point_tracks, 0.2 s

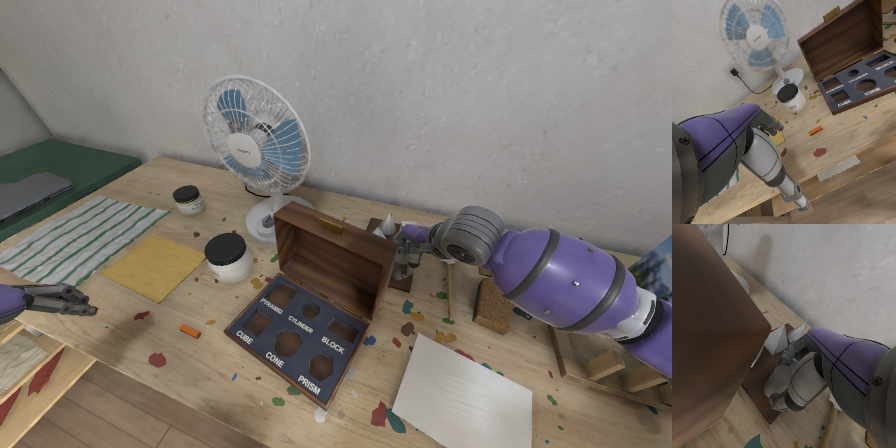R 152 88 581, -15 73 67, -7 -68 73, 44, tips 15 17 124, 23 76 125, 6 76 125, -10 40 66. L -389 164 333, 0 73 68, -29 65 -70, 96, tips 15 12 123, 21 -106 124, 4 -106 125, -13 -107 122. Base. Head 0 43. Camera 672, 0 -73 -68
0: (420.3, 223.1, 0.501)
1: (404.5, 272.6, 0.558)
2: (397.2, 250.5, 0.604)
3: (0.015, 0.017, 0.124)
4: (0.023, 0.076, 0.125)
5: (0.006, 0.076, 0.125)
6: (-0.010, 0.040, 0.066)
10: (-55.3, 299.6, 0.251)
11: (-14.3, 396.7, 0.292)
12: (84.4, 307.9, 0.373)
13: (0.015, 0.012, 0.123)
14: (0.021, -0.106, 0.124)
15: (0.004, -0.106, 0.125)
16: (-0.013, -0.107, 0.122)
base: (0.000, 0.000, 0.000)
head: (0.001, 0.752)

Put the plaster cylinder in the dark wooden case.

0: (420.4, 223.0, 0.501)
1: (404.0, 270.7, 0.561)
2: (397.8, 252.0, 0.601)
3: (0.015, 0.022, 0.124)
4: (0.023, 0.071, 0.125)
5: (0.006, 0.071, 0.125)
base: (0.000, 0.000, 0.001)
